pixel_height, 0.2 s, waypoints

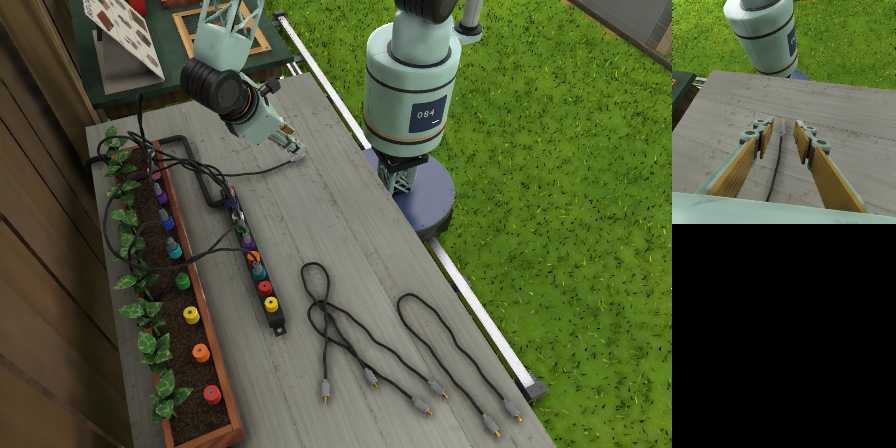R -116 818 916, 34 81 47, 52 25 -82, 42. Camera 930, 0 79 62, 100 0 0

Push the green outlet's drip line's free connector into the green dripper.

R289139092493509473500
